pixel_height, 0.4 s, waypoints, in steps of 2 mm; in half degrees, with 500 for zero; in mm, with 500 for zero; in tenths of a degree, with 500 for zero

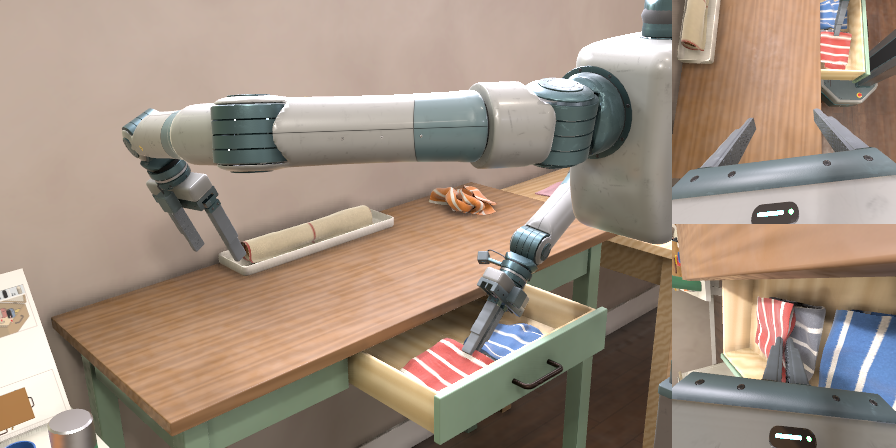R 248 829 1469, -55 71 -45, 55 71 45, 6. L -244 542 1376, 32 91 27, 75 -7 -66, 108. Base. Camera 1622, -1 34 94, 100 4 0

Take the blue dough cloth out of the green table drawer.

R473344401500500500515 L216246540500500500499 B500500500
